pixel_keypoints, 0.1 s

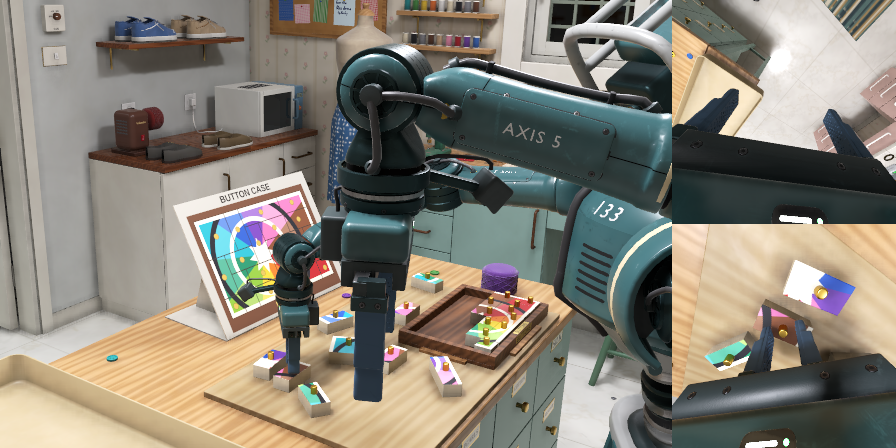R -79 250 1400, -3 95 30, -15 -30 94, 29. L 32 100 622, -2 96 30, -14 29 -95, 110. Base. Camera 1569, 2 -95 -30

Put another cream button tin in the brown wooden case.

R457614501456709511456701491 L545471500 B500500500
